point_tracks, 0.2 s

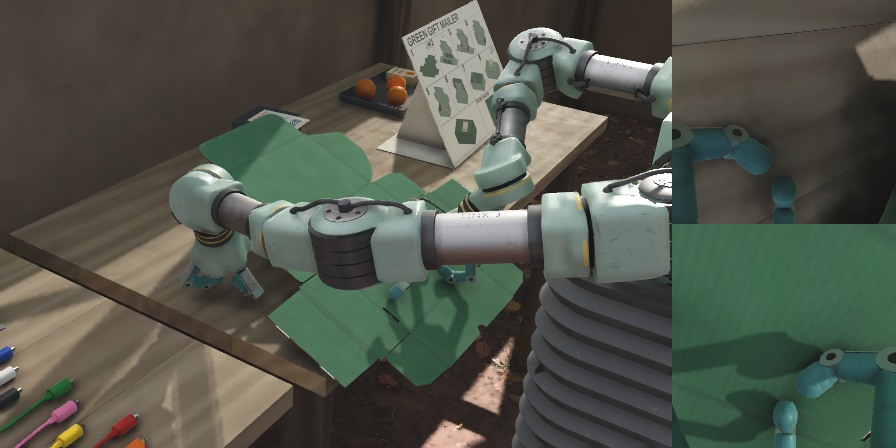R 149 90 1449, -47 66 58, 56 -29 78, 84, tips 0 -112 126, 17 9 108, -16 10 107. L -169 97 1378, 7 57 82, 21 -81 55, 84, tips 0 112 126, 16 -9 108, -16 -10 109. Base. Camera 1539, 5 -88 -48
0: (461.1, 229.2, 1.380)
1: (407.0, 286.0, 1.409)
2: (436.2, 265.6, 1.490)
3: (0.000, -0.112, 0.126)
4: (0.017, 0.009, 0.108)
5: (-0.016, 0.010, 0.107)
10: (217.9, 241.9, 1.280)
11: (240.0, 256.0, 1.407)
12: (222.1, 310.3, 1.350)
13: (0.000, 0.112, 0.126)
14: (0.016, -0.009, 0.108)
15: (-0.016, -0.010, 0.109)
base: (0.000, 0.000, 0.000)

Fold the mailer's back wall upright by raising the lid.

0: (460.9, 229.6, 1.380)
1: (406.5, 286.1, 1.410)
2: (435.8, 265.9, 1.491)
3: (0.000, -0.113, 0.126)
5: (-0.016, 0.010, 0.108)
10: (221.5, 244.0, 1.296)
11: (249.6, 245.2, 1.423)
12: (230.9, 302.4, 1.383)
13: (0.000, 0.112, 0.127)
14: (0.016, -0.010, 0.108)
15: (-0.017, -0.009, 0.108)
